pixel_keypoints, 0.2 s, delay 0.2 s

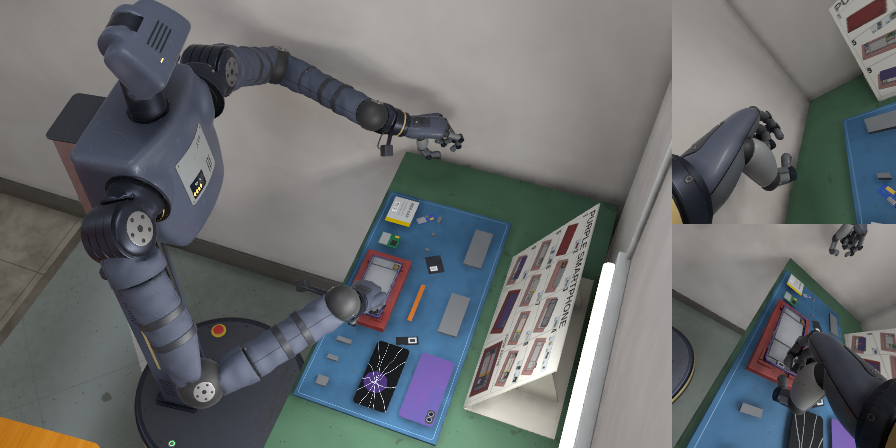R 55 201 1770, 4 63 78, 46 -70 54, 7, tips 17 31 106, 18 63 108, 7 44 74, -9 40 66, -21 39 59. L 272 -172 1923, 50 52 69, -87 31 39, 13, tips 17 -27 106, 17 -66 108, 7 -44 74, -10 -40 66, -22 -39 60. Camera 1548, -5 -63 -78

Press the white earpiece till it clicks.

R522595510520647509527631511t500500500i500500500m499499500r500500500l500500500 L589349500602398501617389499t500499500i500500500m500500500r500500500l500500500
